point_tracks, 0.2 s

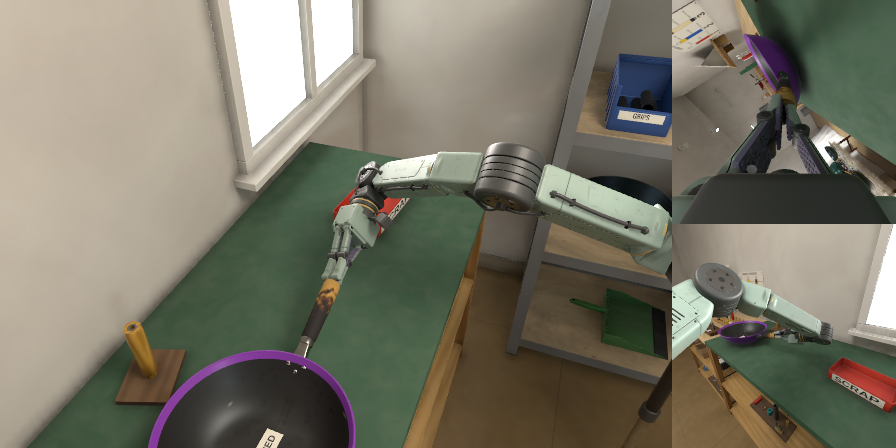R 0 101 1035, -36 79 -50, 59 61 54, 4. Base. Camera 845, -4 -79 -62
0: (355.6, 225.9, 1.095)
1: (331.5, 270.7, 1.028)
2: (338.6, 277.4, 1.041)
base: (0.000, 0.000, 0.000)

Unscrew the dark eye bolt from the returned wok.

0: (355.9, 225.9, 1.094)
1: (332.1, 271.3, 1.029)
2: (338.1, 276.9, 1.040)
